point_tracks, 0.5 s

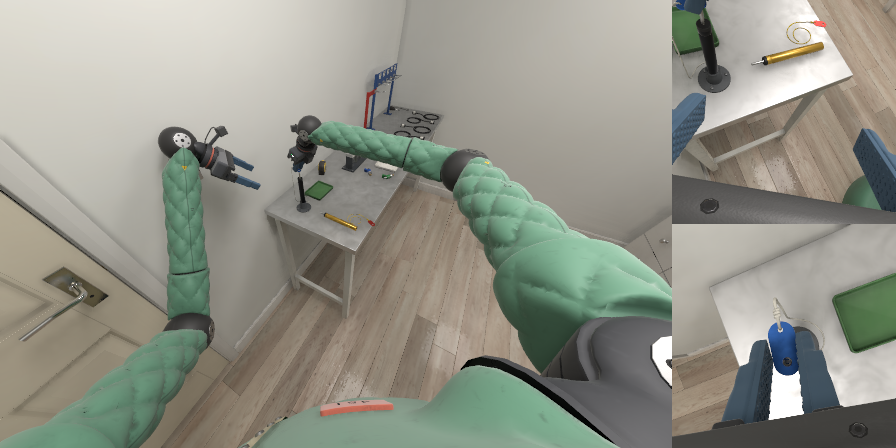R -161 -239 944, -35 41 84, 65 -55 53, 19. L -276 -158 738, 68 26 68, 41 64 -65, 110. Camera 737, 0 -69 -72
0: (303.3, 146.5, 0.842)
1: (293.3, 168.3, 0.933)
2: (300.2, 164.5, 0.954)
10: (213.0, 158.5, 0.656)
11: (255.0, 185.4, 0.696)
12: (248.2, 165.8, 0.781)

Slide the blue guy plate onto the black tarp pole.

0: (303.7, 149.5, 0.852)
1: (295.5, 169.9, 0.948)
2: (299.0, 167.9, 0.959)
10: (212.9, 158.5, 0.656)
11: (254.9, 185.4, 0.696)
12: (248.2, 165.8, 0.781)
